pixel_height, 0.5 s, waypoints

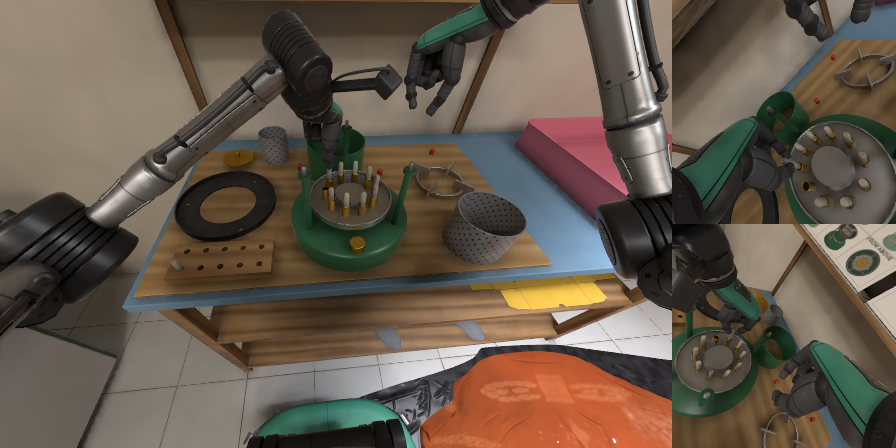R 153 170 427, 0 100 0, -71 0 70, 9, tips 15 30 124, 15 64 126, 7 44 74, -10 40 66, -22 39 59. L -7 270 406, 1 100 -1, -16 -1 -99, 0, tips 15 -35 124, 16 -55 125, 7 -45 63, -10 -42 56, -22 -42 51. Base. Head -6 40. Camera 446, 1 75 66, 100 -2 0

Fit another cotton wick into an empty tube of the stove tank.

R422103276500500500499t500500500i500499500m500500500r500500500l500500500 L329168154500500500500t501493498i501507498m500500500r500500500l501501501 B500500500 E500500
